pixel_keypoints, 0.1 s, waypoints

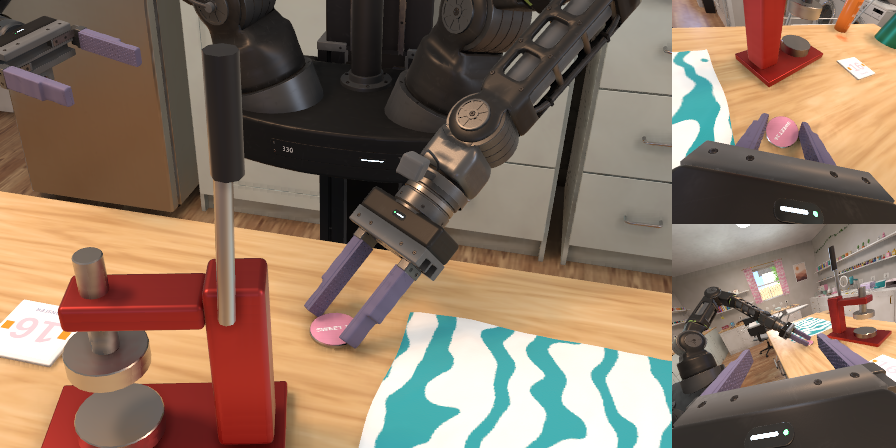R -294 -186 980, 87 33 -38, -50 53 -69, 110. L 0 103 856, -62 78 -5, -60 -43 67, 53. Camera 567, 0 -84 -54

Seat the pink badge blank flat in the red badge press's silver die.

R194240500298246500225308500 L562489483476598481510643487
